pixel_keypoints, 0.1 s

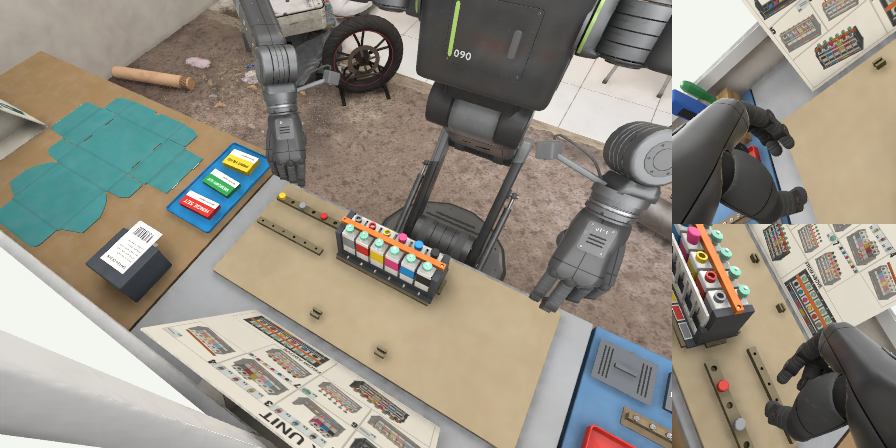R -73 -102 821, 8 56 82, 7 82 -57, 10, tips 15 29 124, 15 65 125, 6 44 74, -10 41 66, -21 39 59. L 325 90 593, 8 55 83, 54 -72 43, 40, tips 15 -19 124, 24 -74 125, 6 -74 125, -10 -41 66, -22 -39 59. Base. Camera 772, -8 -56 -83

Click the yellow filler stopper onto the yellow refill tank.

R434353537447408533444423534t500500500i500500500m500500500r500500500l500500500 L744526501714566500703608503t500500500i500500500m500500500r500500499l500500500 B500500500
